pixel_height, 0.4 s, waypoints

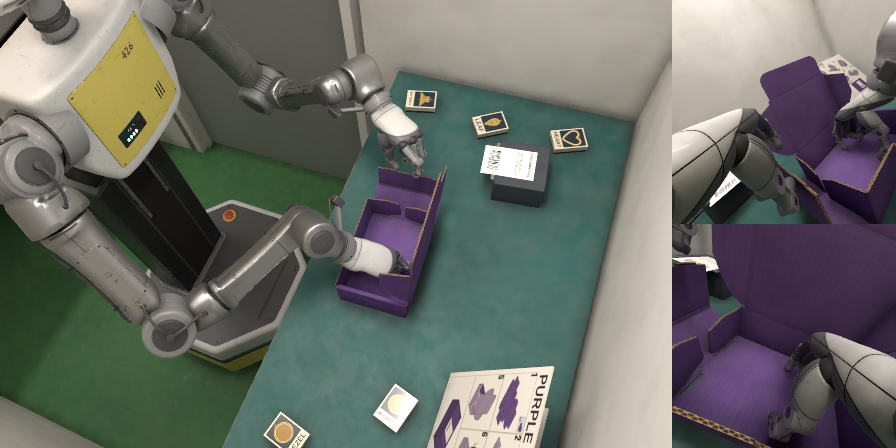R -46 1171 530, 10 97 24, 92 0 -39, 43, tips 12 10 130, 16 91 132, 7 47 80, -11 43 71. L 12 1061 690, 16 87 -46, -62 45 64, 30, tips 15 -20 123, 16 -83 125, 7 -47 80, -11 -43 71. Base. Camera 1188, -12 87 47, 99 13 0

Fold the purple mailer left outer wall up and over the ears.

R385264005499501498501t499499501i500500500m500500500r500500500 L401175133495459524510t499508505i500497503m500500501r500500500 B500500500
